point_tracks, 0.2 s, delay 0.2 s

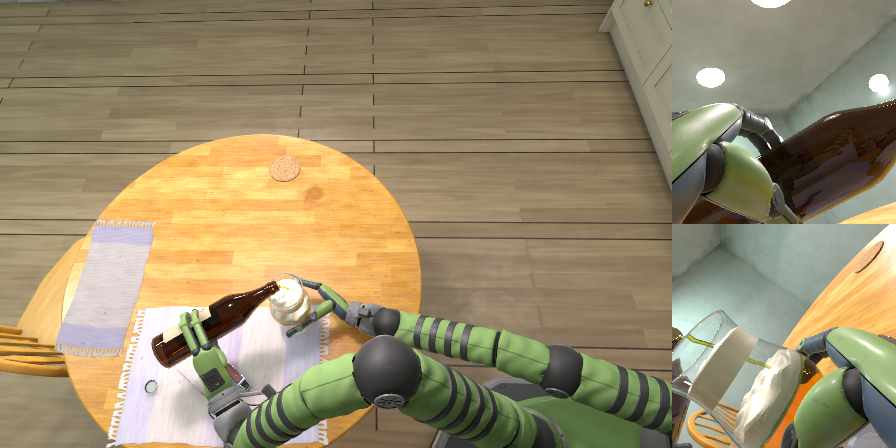R -120 216 1110, -95 31 -9, -31 -82 48, 94, tips 14 -11 146, 23 101 144, 6 96 144. L -289 228 991, -39 -49 78, 35 71 62, 79, tips 13 7 144, 23 -86 144, 6 -86 144. Camera 1152, -5 -49 -87
0: (332.5, 295.7, 1.120)
1: (292.2, 333.3, 1.082)
2: (280.1, 290.6, 1.137)
3: (0.014, -0.011, 0.146)
4: (0.023, 0.101, 0.144)
5: (0.006, 0.096, 0.144)
10: (212.3, 368.1, 0.897)
11: (214.2, 339.8, 1.021)
12: (190.5, 314.3, 0.961)
13: (0.013, 0.007, 0.144)
14: (0.023, -0.086, 0.144)
15: (0.006, -0.086, 0.144)

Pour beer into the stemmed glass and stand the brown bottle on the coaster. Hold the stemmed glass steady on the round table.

0: (332.5, 295.5, 1.119)
1: (291.4, 330.3, 1.085)
2: (280.8, 293.1, 1.132)
3: (0.015, -0.001, 0.149)
4: (0.022, 0.089, 0.144)
5: (0.006, 0.088, 0.143)
10: (216.0, 369.9, 0.917)
11: (221.7, 336.7, 1.037)
12: (197.1, 318.8, 0.986)
13: (0.016, -0.024, 0.149)
14: (0.022, -0.065, 0.141)
15: (0.006, -0.075, 0.142)
